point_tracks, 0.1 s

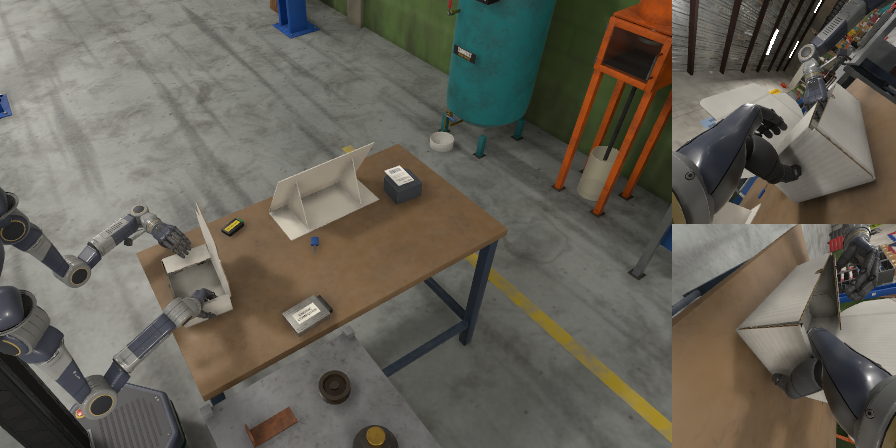R -419 295 1683, 50 45 74, -47 -58 67, 4, tips 17 33 124, 21 52 125, 6 51 125, -12 50 120, -27 48 108. L -544 108 1769, 71 69 16, -34 12 93, 61, tips 16 -8 124, 21 -84 126, 4 -84 125, -13 -85 122, -28 -87 110. Base. Camera 2186, -4 -72 -69
0: (184.8, 298.8, 1.594)
1: (211.5, 313.3, 1.675)
2: (209.4, 308.4, 1.691)
3: (0.017, 0.033, 0.124)
4: (0.021, 0.052, 0.125)
5: (0.006, 0.051, 0.125)
6: (-0.012, 0.050, 0.120)
7: (-0.027, 0.048, 0.108)
10: (155.1, 230.5, 1.749)
11: (180.6, 254.4, 1.807)
12: (181.7, 252.9, 1.731)
13: (0.016, -0.008, 0.124)
14: (0.021, -0.084, 0.126)
15: (0.004, -0.084, 0.125)
16: (-0.013, -0.085, 0.122)
17: (-0.028, -0.087, 0.110)
base: (0.000, 0.000, 0.000)

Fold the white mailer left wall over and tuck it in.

0: (184.8, 298.8, 1.595)
1: (211.3, 312.8, 1.678)
2: (209.5, 308.7, 1.691)
3: (0.019, 0.061, 0.112)
4: (0.020, 0.048, 0.123)
5: (0.005, 0.038, 0.118)
6: (-0.012, 0.046, 0.118)
7: (-0.026, 0.047, 0.108)
10: (155.3, 230.1, 1.750)
11: (180.8, 254.3, 1.803)
12: (181.6, 252.4, 1.730)
13: (0.017, -0.012, 0.125)
14: (0.021, -0.085, 0.126)
